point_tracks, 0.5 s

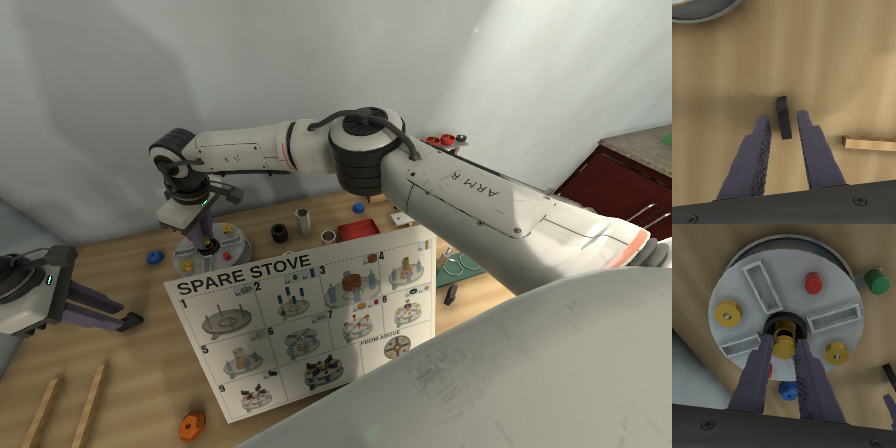R -328 36 554, -30 58 76, -22 73 -64, 23. L -473 196 476, 9 62 78, 50 65 -58, 28. Base. Head -24 49. Camera 1367, 0 -66 -75
0: (194.2, 207.2, 0.463)
1: (207.7, 231.1, 0.568)
2: (197.2, 244.7, 0.540)
10: (51.6, 294.3, 0.383)
11: (111.5, 325.7, 0.462)
12: (113.2, 305.5, 0.490)
base: (0.000, 0.000, 0.000)
head: (-0.418, 0.849)

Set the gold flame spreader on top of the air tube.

0: (198.1, 212.1, 0.473)
1: (208.1, 238.1, 0.571)
2: (203.3, 244.4, 0.558)
10: (68.4, 301.3, 0.407)
11: (122.8, 329.8, 0.487)
12: (123.8, 310.4, 0.515)
